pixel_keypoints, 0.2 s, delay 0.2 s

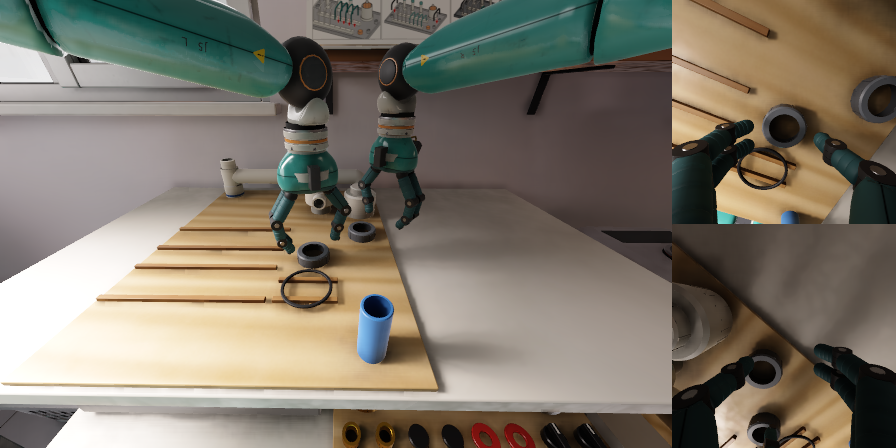R 100 -23 453, 0 87 50, 70 35 -62, 65, tips 0 -42 145, 12 41 147, -12 41 146. L -41 23 388, 0 87 50, 94 -17 29, 65, tips 0 42 146, 12 -41 147, -12 -40 146. Base. Head 0 30. Camera 269, 0 -87 -50

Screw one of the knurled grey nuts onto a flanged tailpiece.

R555391500531471504568493496t500500500i500500500m500500500 L473440534499529532451543529t500500500i500500500m500500500 B500500500
